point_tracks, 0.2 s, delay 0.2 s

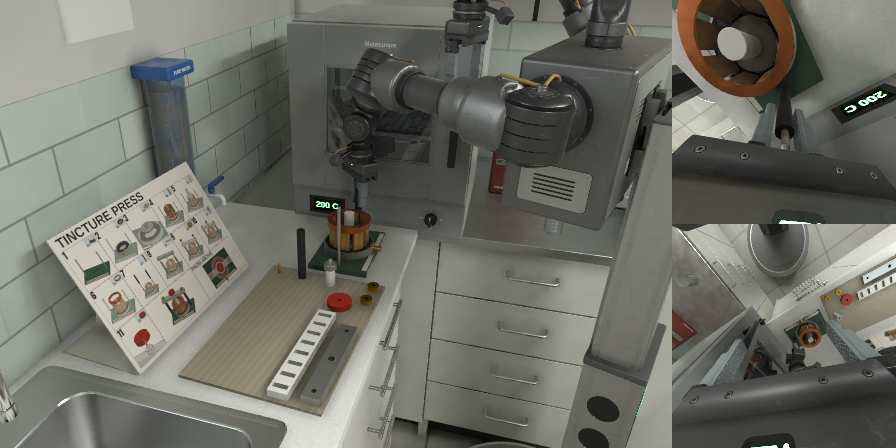R 271 -311 1176, 0 89 46, -60 37 -71, 110. L 62 -65 1488, 0 89 46, -47 -40 79, 25. Base. Camera 1650, 0 -89 -46
0: (468.3, 17.2, 1.121)
1: (474.9, 71.7, 1.222)
2: (448.4, 82.7, 1.130)
10: (358.7, 156.7, 1.433)
11: (353.9, 195.8, 1.505)
12: (362.2, 201.9, 1.470)
base: (0.000, 0.000, 0.000)

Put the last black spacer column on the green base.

0: (468.4, 17.2, 1.121)
1: (475.0, 71.7, 1.222)
2: (448.5, 82.6, 1.130)
10: (359.0, 154.6, 1.430)
11: (353.0, 193.1, 1.507)
12: (363.5, 200.7, 1.463)
